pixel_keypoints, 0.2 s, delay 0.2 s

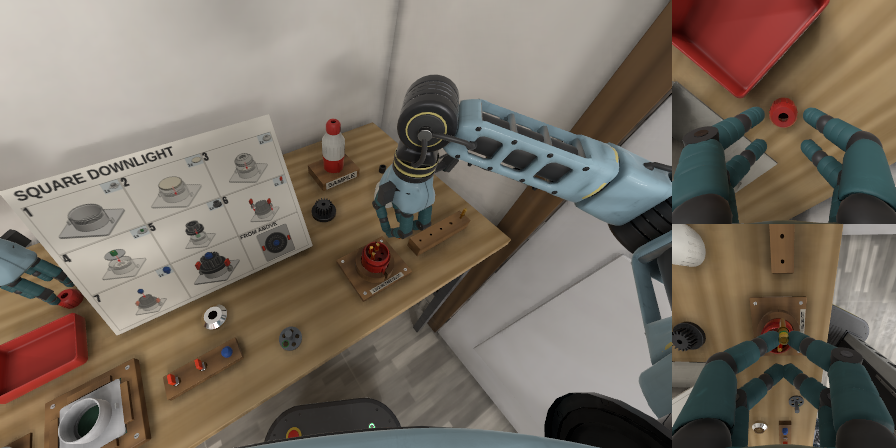R 111 2 507, 0 60 80, 51 69 -52, 4, tips 19 -10 131, 19 10 131, -19 5 130, -19 -6 130. L -549 122 533, 0 61 80, -97 -19 14, 35, tips 18 26 131, 19 -26 131, -19 -26 131, -19 26 131. Base. Head -6 53. Camera 1323, 0 -60 -80

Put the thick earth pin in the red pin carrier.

R548466526535526517542536523t500509497i500484493m500487493r500512495 L153545500203589500225598501t500500500i500501500m500500500r500500500 B500500500
